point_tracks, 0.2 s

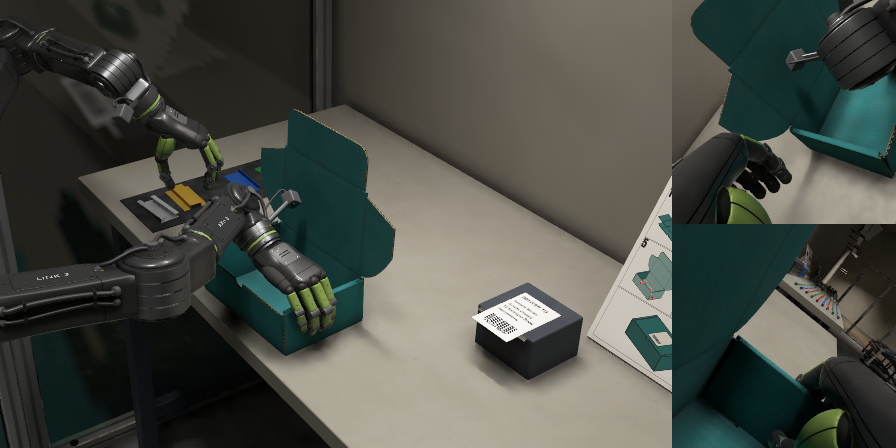R -30 152 1573, 26 91 31, 68 6 -73, 8, tips 15 40 122, 20 64 124, 4 62 124, -13 61 122, -27 63 109. L -254 -72 1714, 0 86 51, -100 3 -6, 47, tips 15 -16 124, 21 -78 125, 4 -78 125, -12 -79 122, -28 -81 110. Base. Camera 960, 1 -86 -50
0: (295.3, 250.7, 1.535)
1: (310.4, 318.1, 1.583)
2: (322.2, 320.3, 1.562)
3: (0.015, 0.040, 0.122)
4: (0.020, 0.064, 0.124)
5: (0.004, 0.062, 0.124)
6: (-0.013, 0.061, 0.122)
7: (-0.027, 0.063, 0.109)
10: (182.5, 117.5, 1.653)
11: (168.3, 181.8, 1.712)
12: (207.3, 180.6, 1.716)
13: (0.015, -0.016, 0.124)
14: (0.021, -0.078, 0.125)
15: (0.004, -0.078, 0.125)
16: (-0.012, -0.079, 0.122)
17: (-0.028, -0.081, 0.110)
base: (0.000, 0.000, 0.000)

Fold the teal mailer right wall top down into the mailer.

0: (296.2, 251.6, 1.536)
1: (310.4, 318.7, 1.585)
2: (324.2, 321.4, 1.561)
3: (0.015, 0.037, 0.122)
4: (0.019, 0.067, 0.124)
5: (0.004, 0.065, 0.124)
6: (-0.013, 0.064, 0.122)
7: (-0.027, 0.066, 0.109)
10: (182.8, 117.6, 1.653)
11: (168.6, 181.9, 1.712)
12: (207.7, 180.7, 1.716)
13: (0.015, -0.017, 0.124)
15: (0.004, -0.077, 0.125)
16: (-0.012, -0.078, 0.122)
17: (-0.028, -0.080, 0.110)
